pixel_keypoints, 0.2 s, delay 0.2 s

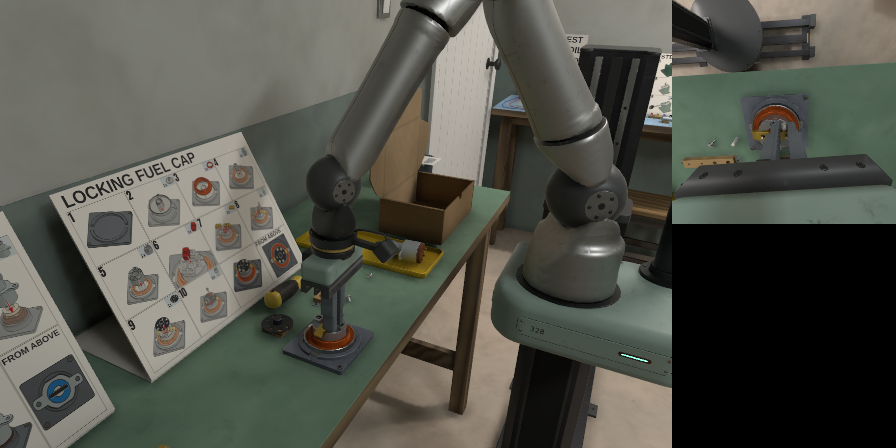R -5 148 816, -1 91 41, -46 36 -81, 11. Base. Camera 1327, 1 -91 -40

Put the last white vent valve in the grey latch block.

R498507526502603524493615525 B500500500
